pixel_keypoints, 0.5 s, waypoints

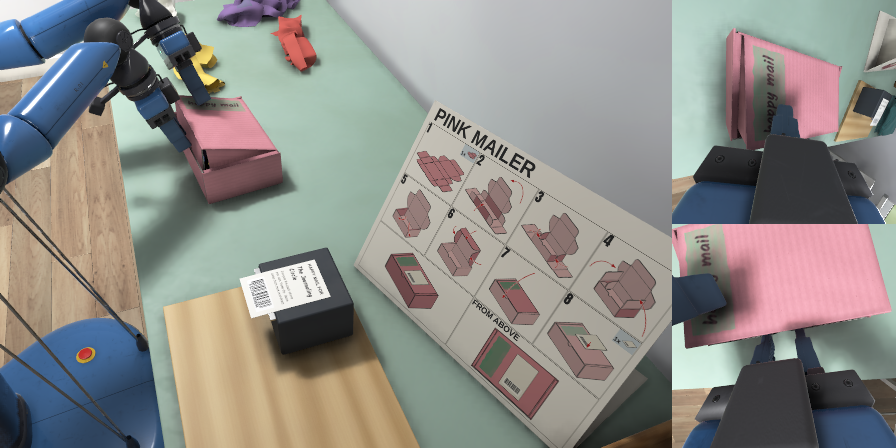R -300 -165 1106, 31 59 74, 42 62 -67, 32. L -265 -251 1138, 44 84 32, 36 17 -92, 0. Base. Camera 713, 0 -73 -68

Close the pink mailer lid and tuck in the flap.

R285292476320354479325376478 L333237509365321509364321509 B500500500
